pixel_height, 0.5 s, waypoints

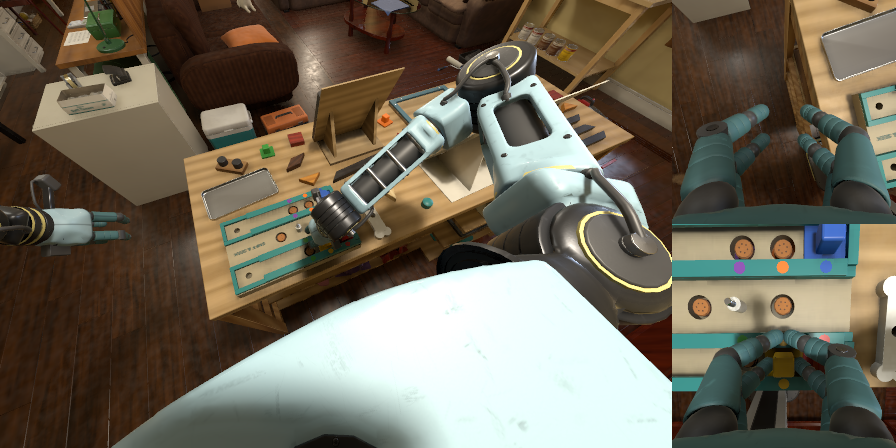R -31 543 270, -14 94 31, 91 0 41, 0, tips 19 -8 128, 19 7 128, -19 17 131, -19 -18 131. L -494 441 226, -7 90 42, 99 0 17, 32, tips 19 24 131, 19 -23 131, -19 -24 131, -19 24 131. Base. Camera 606, 0 88 48, 100 0 0

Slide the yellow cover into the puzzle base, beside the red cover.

R323232063t500502500i500497499m500487495r500514495 L111229165500500500501t500500500i500500500m500499500r500501500 B500500500
